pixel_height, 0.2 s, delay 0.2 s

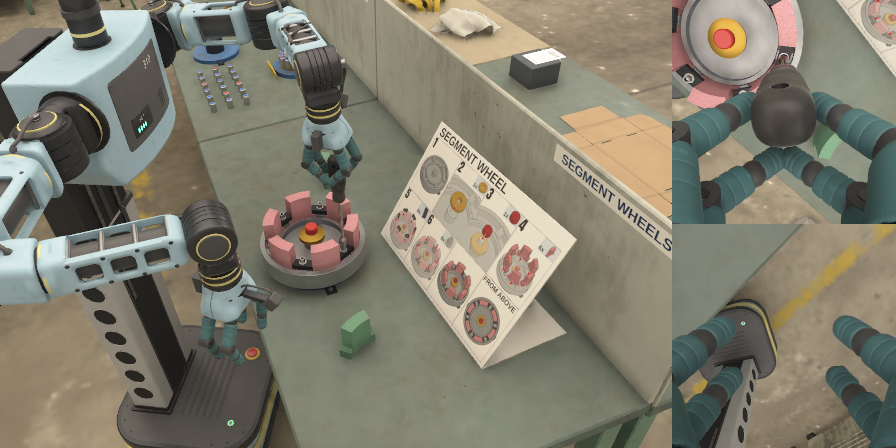R -201 715 570, 1 100 0, -39 0 -92, 58, tips 19 -37 131, 19 37 131, -19 36 131, -19 -36 131. L -50 632 873, 3 100 7, 93 0 -38, 25, tips 19 20 131, 19 -21 131, -19 -5 126, -19 5 126. Base. Camera 919, -5 65 76, 100 7 0

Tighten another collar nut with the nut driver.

R239335204500500500499t500500500i500500500m500500500r500499500 L331173288500512500485t499476490i503539477m500519488r500481488 B500500500
